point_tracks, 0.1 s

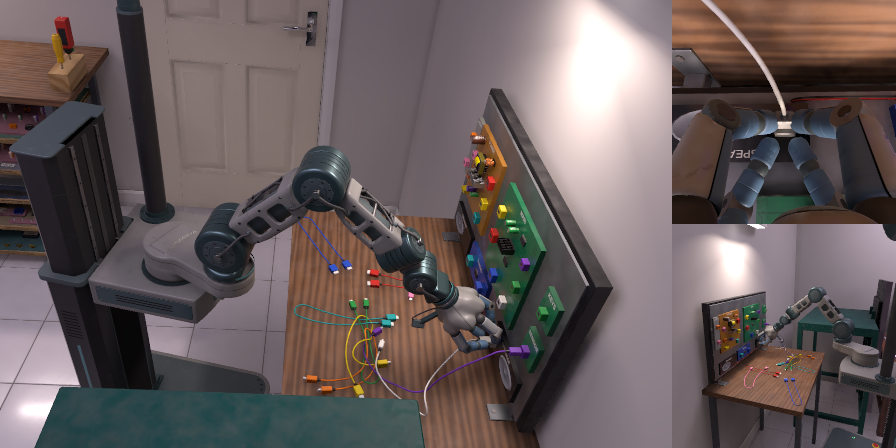R 340 252 1276, 65 59 48, 54 -80 26, 20, tips 0 -20 156, 21 0 156, 0 20 157, -20 0 157. Base. Camera 1068, 9 -78 -62
0: (456.7, 306.9, 1.218)
1: (481.5, 342.1, 1.270)
2: (489.9, 326.9, 1.281)
3: (0.000, -0.020, 0.156)
4: (0.021, 0.000, 0.156)
5: (0.000, 0.020, 0.157)
6: (-0.020, 0.000, 0.157)
base: (0.000, 0.000, 0.000)

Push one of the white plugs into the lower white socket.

0: (456.2, 307.4, 1.219)
1: (483.6, 339.3, 1.272)
2: (488.7, 329.7, 1.279)
3: (0.000, -0.008, 0.151)
4: (0.002, 0.000, 0.146)
